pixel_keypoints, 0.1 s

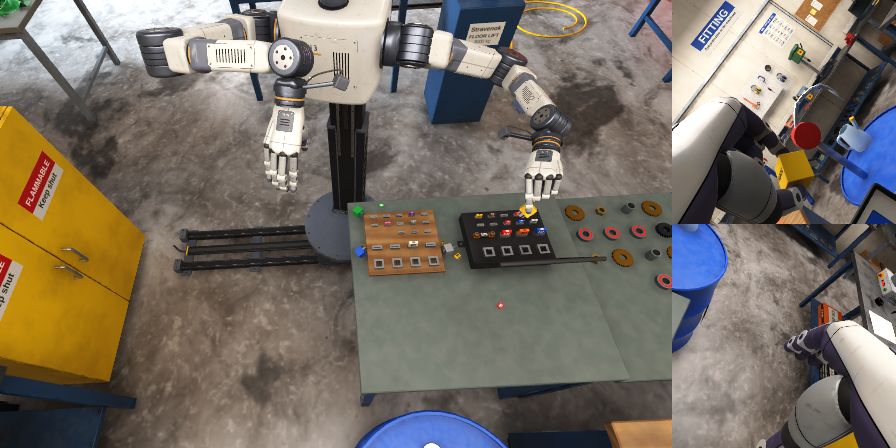R -86 -129 819, 4 50 86, -22 85 -48, 96, tips 15 -12 123, 21 106 124, 4 106 125, -13 107 122, -28 104 102. L 469 -42 888, -1 96 28, 50 -24 83, 13, tips 16 -26 124, 15 -64 125, 7 -45 62, -10 -43 56, -22 -42 51. Base. Camera 2019, -4 -50 -86

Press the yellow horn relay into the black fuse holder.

R453354500 L701396502693470495693472509t501487497i502514496m500500500r500500500l500500500 B500500500
